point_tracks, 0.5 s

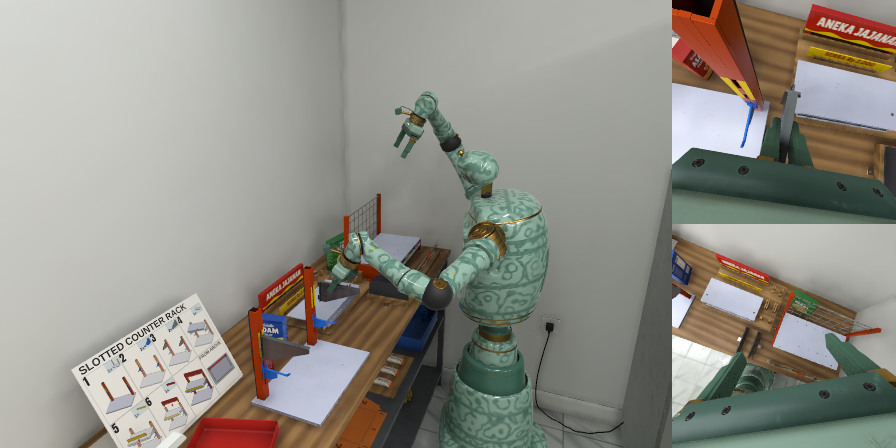R 265 -307 1859, -44 80 41, -12 -50 85, 110. L -13 221 1543, -43 76 50, 45 -29 84, 11. Base. Camera 900, -3 -95 -31
0: (414.2, 122.5, 1.810)
1: (403.4, 154.4, 1.803)
2: (395.6, 143.0, 1.914)
10: (346.6, 262.7, 1.484)
11: (333.2, 285.8, 1.556)
12: (328.9, 289.6, 1.530)
base: (0.000, 0.000, 0.000)

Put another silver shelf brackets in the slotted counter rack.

0: (414.6, 122.4, 1.810)
1: (403.7, 154.3, 1.803)
2: (395.9, 142.9, 1.914)
10: (346.7, 262.4, 1.484)
11: (332.6, 286.2, 1.552)
12: (329.8, 288.6, 1.535)
base: (0.008, 0.002, 0.118)
